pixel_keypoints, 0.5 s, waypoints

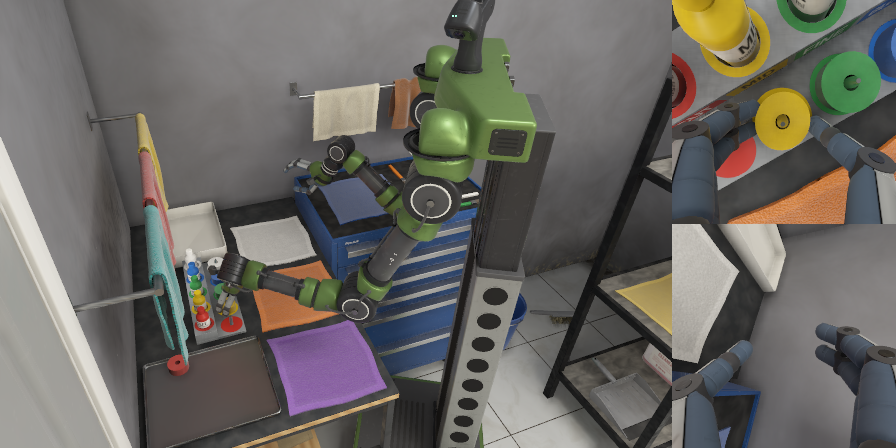R -151 -160 1739, -86 10 50, -34 -84 -42, 60, tips 0 -39 146, 12 38 147, -12 38 147. L -330 242 1511, -34 72 61, 25 -55 79, 45, tips 0 30 145, 12 -30 147, -12 -33 147. Base. Camera 1104, 0 -82 -58

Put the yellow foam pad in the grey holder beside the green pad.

R485423500460444499453418501t500500501i500500500m500500500 L400578500397604503387629497t500507500i500494500m500495500 B500500500
